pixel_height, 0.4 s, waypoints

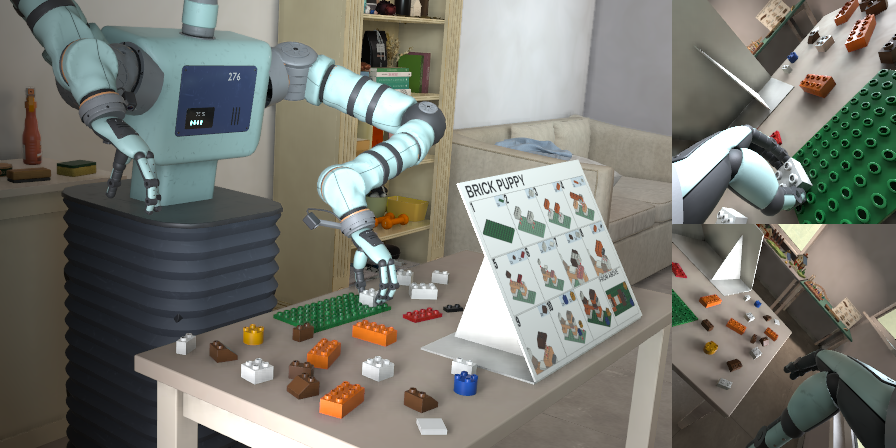R -278 242 1200, -3 100 3, 76 4 -65, 81, tips 13 -10 103, 18 89 104, 3 90 105. L 85 444 1442, -1 100 -1, -75 0 66, 26, tips 11 -18 104, 17 -55 105, 4 -56 105. Base. Camera 467, 1 22 98, 100 -5 0

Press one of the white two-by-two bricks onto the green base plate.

R131197225 L371293025500501500504t500502500i500497500m500497501 B500501500
